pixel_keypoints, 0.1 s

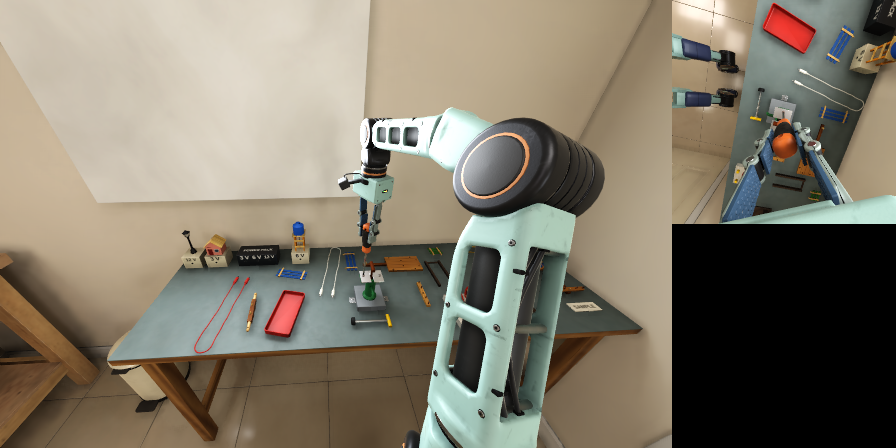R 94 26 672, -1 85 53, -54 -45 71, 32. Base. Camera 666, 0 -86 -51

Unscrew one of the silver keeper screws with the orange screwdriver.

R534459505533515523528511486 B500500500
